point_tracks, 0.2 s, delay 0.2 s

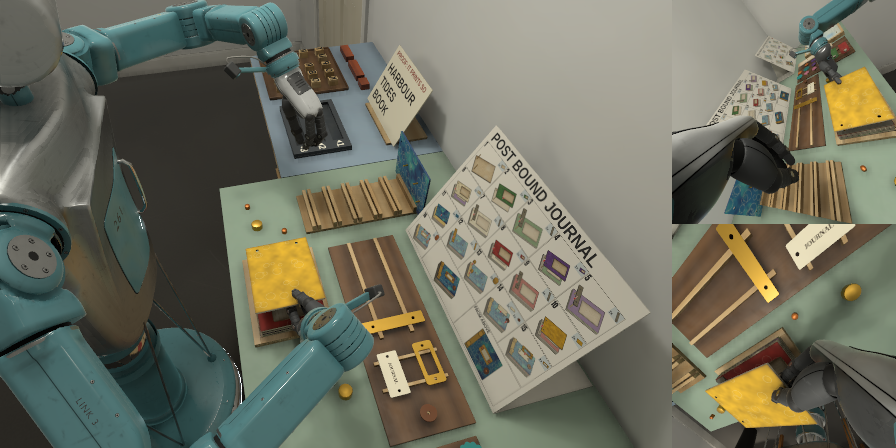R -68 132 812, -46 -51 73, 2 81 58, 0, tips 14 42 124, 21 53 126, 2 54 124. L -65 -169 922, 0 67 74, -75 -49 44, 6, tips 15 -36 125, 21 -57 125, 4 -57 125. Base. Camera 781, 1 -67 -74
0: (326.8, 344.2, 0.725)
1: (296.4, 292.8, 0.806)
2: (297.2, 300.9, 0.818)
3: (0.014, 0.042, 0.124)
4: (0.021, 0.053, 0.126)
5: (0.002, 0.054, 0.124)
10: (300.0, 86.8, 0.833)
11: (298.5, 137.0, 0.928)
12: (307.8, 142.3, 0.916)
13: (0.015, -0.036, 0.125)
14: (0.021, -0.057, 0.125)
15: (0.004, -0.057, 0.125)
base: (0.000, 0.000, 0.000)

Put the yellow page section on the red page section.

0: (326.7, 345.0, 0.727)
1: (296.7, 293.8, 0.809)
2: (297.4, 301.9, 0.821)
3: (0.020, 0.080, 0.103)
4: (0.018, 0.026, 0.111)
5: (0.005, 0.041, 0.118)
10: (300.0, 86.8, 0.833)
11: (298.5, 137.0, 0.927)
12: (307.8, 142.3, 0.916)
15: (0.004, -0.058, 0.125)
